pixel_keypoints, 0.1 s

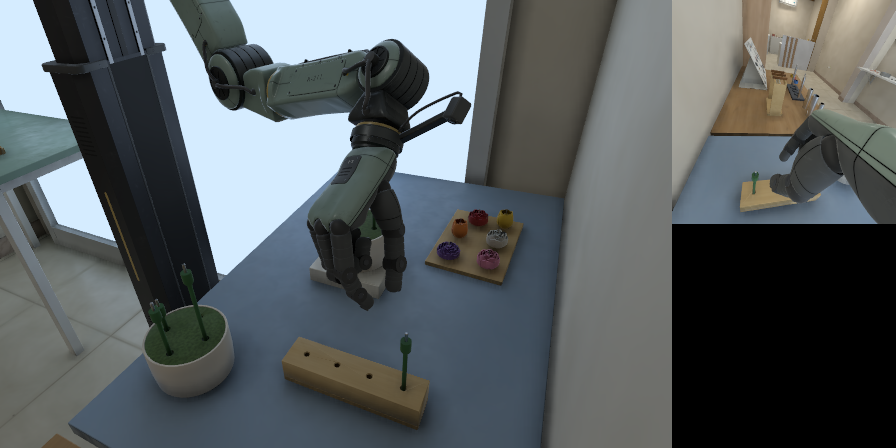R 49 75 513, 28 93 22, -79 36 -50, 12, tips 20 34 149, 21 78 150, 8 52 89, -13 48 80. Camera 525, -5 -84 -53

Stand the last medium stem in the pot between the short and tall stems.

R520456501556590498539605503t500501500i500500500m500500501r500500500
